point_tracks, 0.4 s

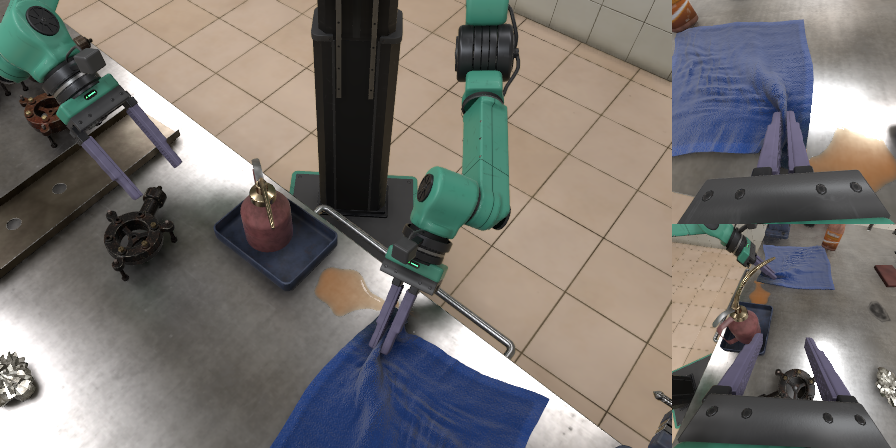R -252 -68 814, 59 76 28, -61 65 -46, 62. L 66 169 845, -36 91 20, -86 -41 30, 7. Camera 1665, -1 -58 -81
0: (91.0, 102.8, 0.781)
1: (174.3, 156.0, 0.833)
2: (129.6, 192.0, 0.795)
10: (413.6, 266.0, 0.821)
11: (372.7, 336.8, 0.849)
12: (389.3, 345.6, 0.841)

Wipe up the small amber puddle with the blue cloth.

0: (90.6, 103.0, 0.781)
1: (173.9, 156.2, 0.833)
2: (129.2, 192.2, 0.795)
10: (376.3, 253.2, 0.828)
11: (332.9, 319.8, 0.860)
12: (344.7, 328.1, 0.853)
